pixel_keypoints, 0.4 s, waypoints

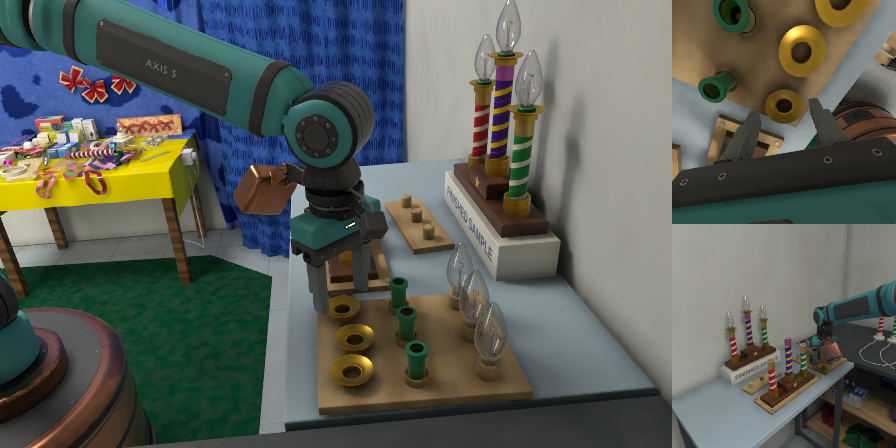R 7 89 674, 6 89 45, -74 34 -58, 60. Camera 430, -6 -89 -45

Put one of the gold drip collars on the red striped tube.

R500499514527600513482639514
